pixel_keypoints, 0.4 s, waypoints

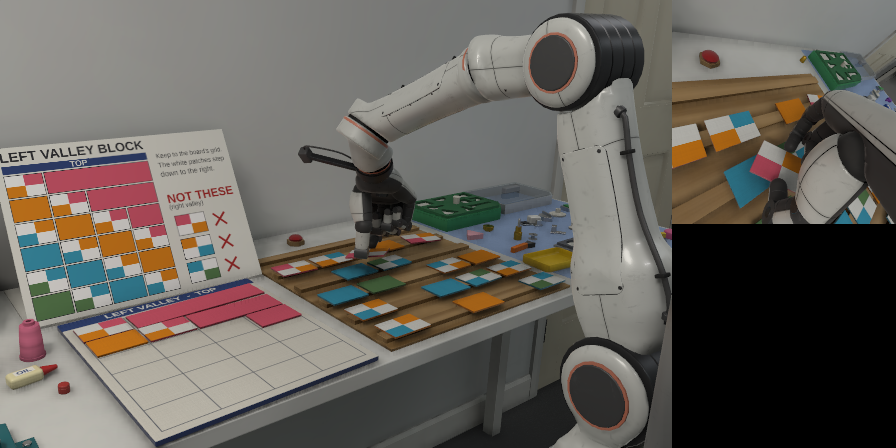R 63 58 1274, -4 96 27, 31 -24 92, 26, tips 23 32 155, 24 97 157, 9 63 92, -15 60 81, -31 59 74. Base. Camera 479, 2 -95 -30

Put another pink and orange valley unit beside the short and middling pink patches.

R503466448494564457506559440t501505499i501495498m500499501r500500500l501500501 B500500500
